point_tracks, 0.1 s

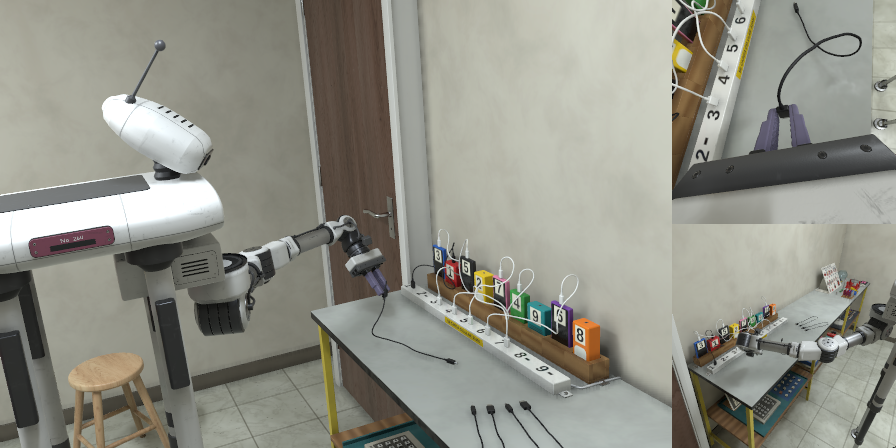R 137 193 2011, 51 81 -31, -76 24 -61, 16. Base. Camera 822, -10 -96 -26
0: (360.5, 255.3, 2.048)
1: (385.9, 286.9, 2.021)
2: (377.2, 290.6, 2.000)
base: (0.000, 0.000, 0.000)

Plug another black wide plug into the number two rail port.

0: (355.2, 255.6, 2.080)
1: (384.4, 282.5, 2.056)
2: (380.9, 284.8, 2.040)
